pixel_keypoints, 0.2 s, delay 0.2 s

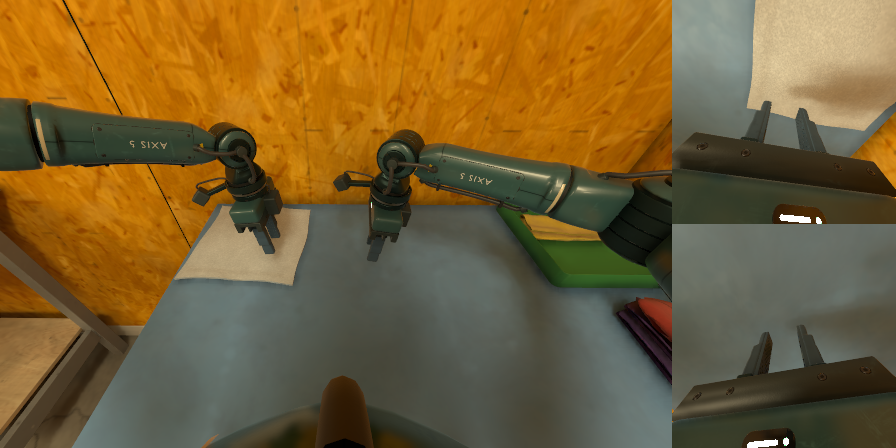R 76 48 538, -12 75 65, 7 -65 76, 36. L -134 34 543, 14 75 64, 7 -65 75, 36. Base. Camera 1246, 0 -76 -65

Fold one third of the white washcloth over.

R550463499 L415451499 B489567498
